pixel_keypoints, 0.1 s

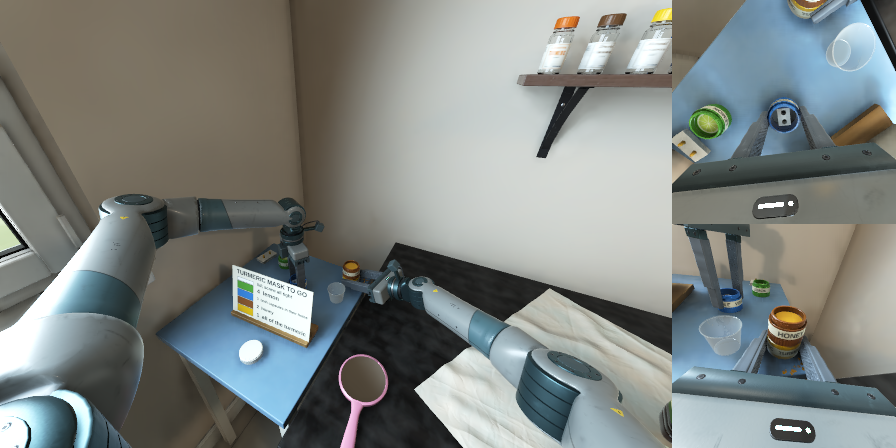R 53 184 868, -71 -2 70, 65 -38 65, 57. L -128 191 835, 0 86 50, 49 44 -76, 57. Base. Camera 617, 0 -86 -51

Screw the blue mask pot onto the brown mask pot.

R543587500508586505520570497 L460529482467582490458566477 B500500500
